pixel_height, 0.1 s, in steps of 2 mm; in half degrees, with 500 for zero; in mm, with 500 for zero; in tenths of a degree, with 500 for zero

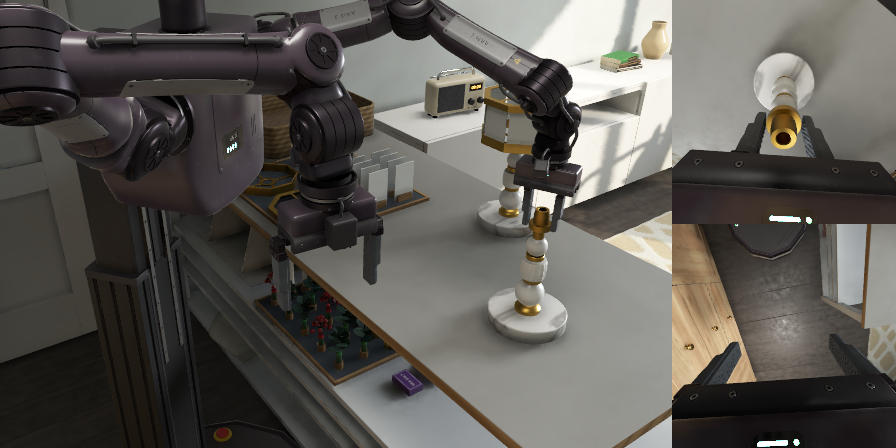R -13 473 706, 0 100 0, 88 0 47, 110. L 388 618 1139, 0 100 0, -85 0 53, 44. Base. Camera 1594, 0 48 88, 100 1 0

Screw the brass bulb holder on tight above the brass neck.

R327284560 L539220488500501500508 B500500500
